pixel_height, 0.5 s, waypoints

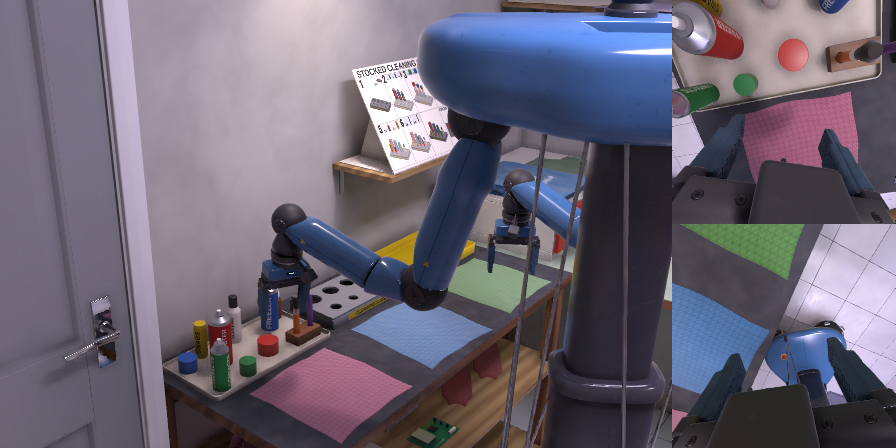R 447 772 1693, 0 100 0, 99 0 -11, 94. L -117 776 1475, -9 99 10, 89 3 46, 85. Base. Camera 938, 0 36 93, 100 0 0

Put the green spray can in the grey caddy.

R510267167 L250317160507465504494 B500500500
